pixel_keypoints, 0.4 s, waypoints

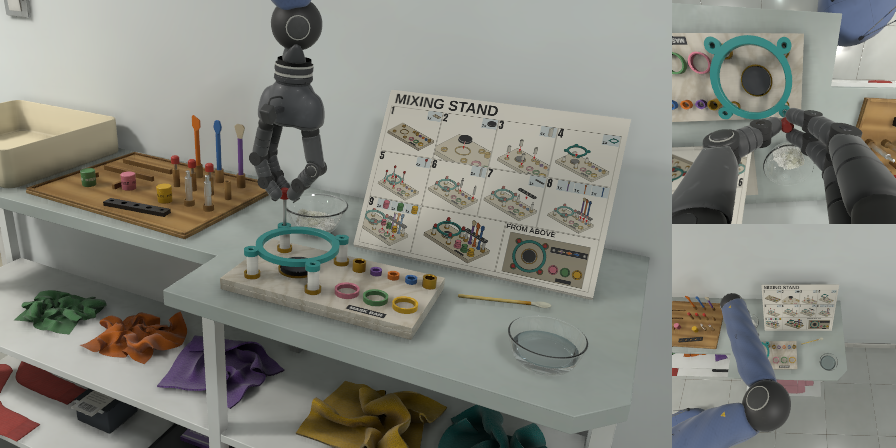R -81 -61 1090, -9 90 42, -87 -27 41, 4, tips 0 -14 176, 15 12 178, -15 14 178. Base. Camera 518, 3 -92 -40

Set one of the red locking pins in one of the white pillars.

R455342501456448502445443500t500508497i500494497m500493498 B500500500
